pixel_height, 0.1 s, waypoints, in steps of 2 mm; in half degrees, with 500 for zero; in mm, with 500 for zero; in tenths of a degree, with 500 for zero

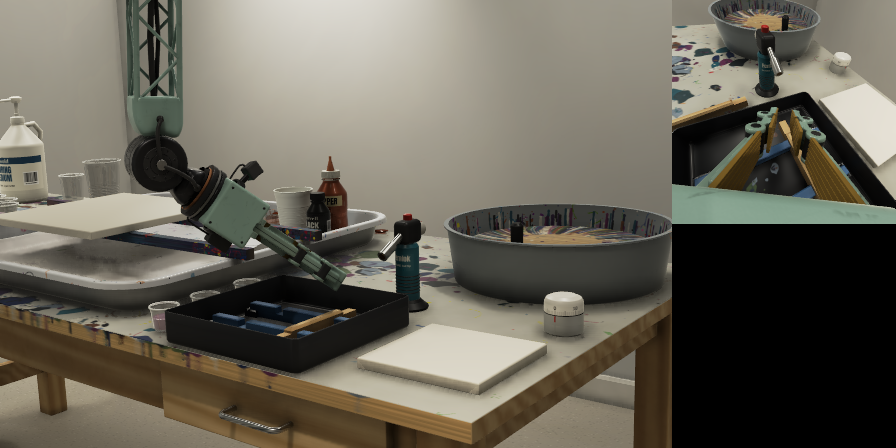R -29 360 1506, 74 61 28, 34 2 -94, 24. Base. Camera 1236, -1 18 98, 100 4 0

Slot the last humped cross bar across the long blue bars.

R325264438498540502500 B500500500
